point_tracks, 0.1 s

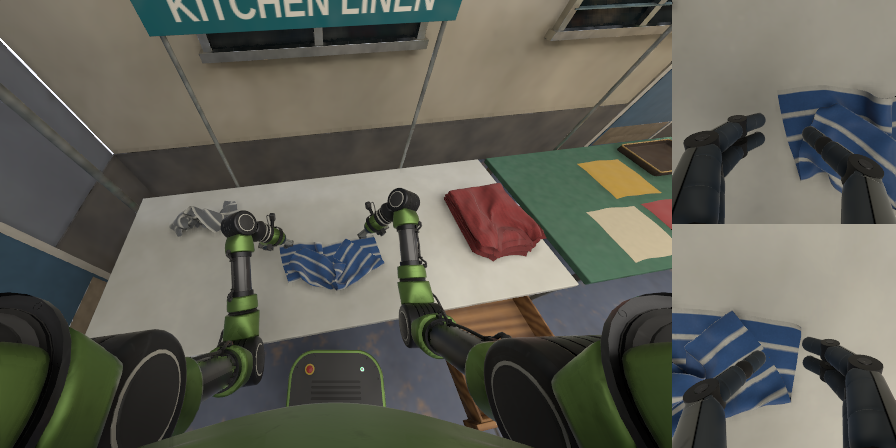R 139 36 884, -2 33 94, 90 -41 17, 40, tips 0 -29 145, 12 28 147, -12 28 147. L -220 83 850, -7 34 94, 100 4 6, 40, tips 0 29 146, 12 -28 146, -12 -28 146. Base. Head 0 55. Camera 1620, 0 -57 -82
0: (376.1, 221.8, 0.771)
1: (363.6, 235.3, 0.879)
2: (376.8, 228.9, 0.889)
3: (0.000, -0.029, 0.145)
4: (0.012, 0.028, 0.147)
5: (-0.012, 0.028, 0.147)
10: (270.6, 235.8, 0.737)
11: (284.9, 245.2, 0.851)
12: (268.8, 244.6, 0.848)
13: (0.000, 0.029, 0.146)
14: (0.012, -0.028, 0.146)
15: (-0.012, -0.028, 0.146)
base: (0.000, 0.000, 0.000)
head: (0.000, 0.960)

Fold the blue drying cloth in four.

0: (371.3, 220.7, 0.804)
1: (360.6, 236.4, 0.908)
2: (374.3, 232.0, 0.915)
5: (-0.012, 0.028, 0.146)
10: (276.8, 231.1, 0.778)
11: (289.7, 243.8, 0.887)
12: (274.1, 244.5, 0.882)
14: (0.012, -0.029, 0.146)
head: (-0.001, 0.957)
